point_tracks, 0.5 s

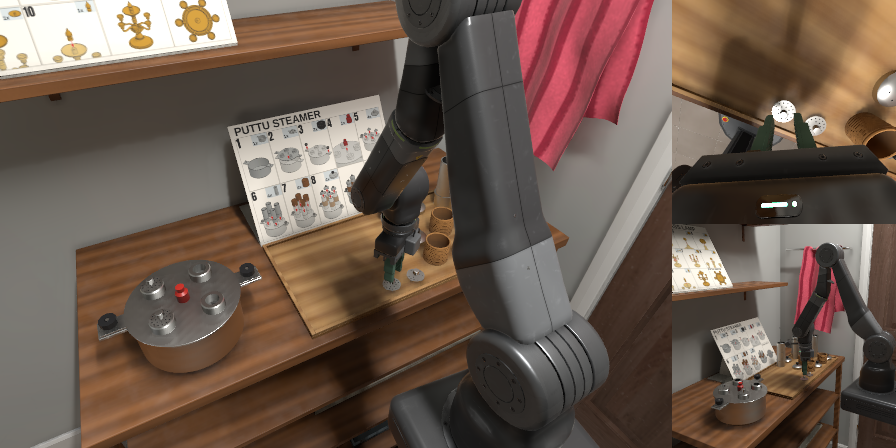R 124 101 897, 1 78 63, 54 -53 65, 28. Base. Camera 703, -1 -78 -63
0: (397.1, 227.0, 0.822)
1: (387.2, 276.4, 0.882)
2: (397.1, 263.2, 0.913)
base: (0.000, 0.000, 0.000)

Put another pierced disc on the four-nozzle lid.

0: (396.8, 229.9, 0.826)
1: (386.9, 278.9, 0.886)
2: (396.8, 265.6, 0.917)
